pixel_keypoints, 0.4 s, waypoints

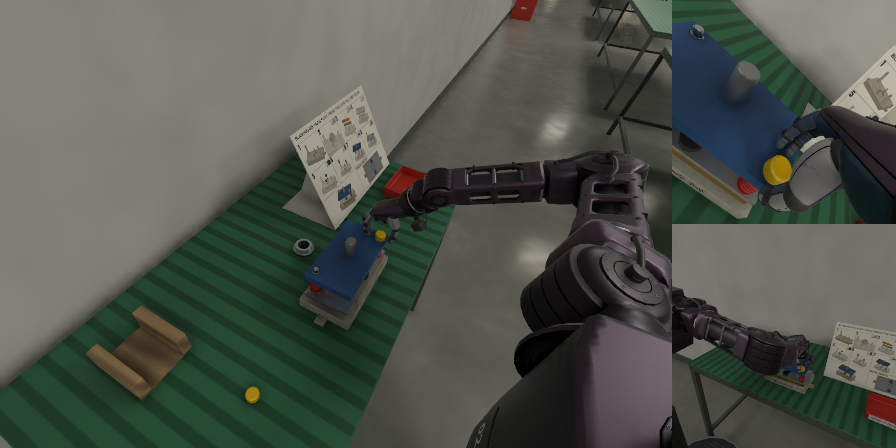R 107 26 800, -5 72 69, -87 -37 31, 41, tips 13 13 104, 20 66 105, 5 66 105, -9 34 55, -18 33 50. Base. Camera 1493, 5 -72 -69

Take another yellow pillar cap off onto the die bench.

R551457500547518507537511493t500511500i499488500m500487500r500500500l500500500 B500500500
